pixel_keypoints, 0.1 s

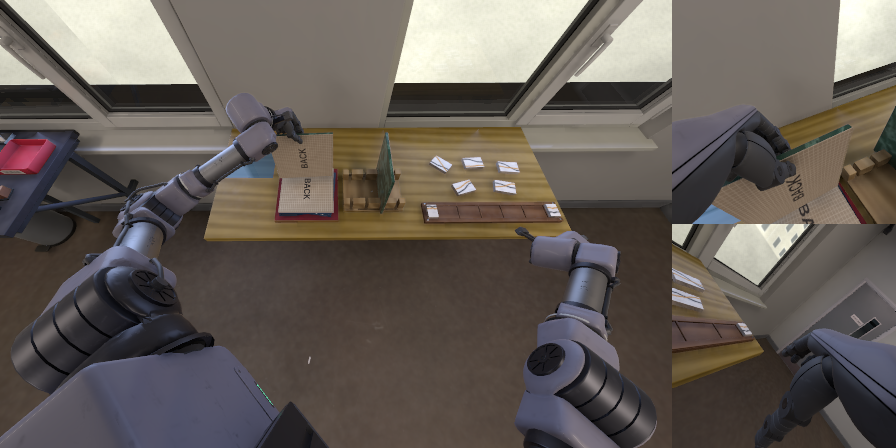R 652 81 676, 36 40 84, 85 -51 -12, 96, tips 15 -12 123, 26 105 124, 5 106 125, -16 106 122, -40 102 103. L -118 -281 726, 39 37 84, 0 91 -41, 4, tips 15 -35 124, 21 -55 125, 5 -53 125, -12 -43 55, -28 -40 51. Base. Camera 797, 0 -42 -91

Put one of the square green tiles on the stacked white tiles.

R734516500695551500732523500 L440323498463371502463366496t505464481i499517492m500520487r500500500l500500500 B500500500
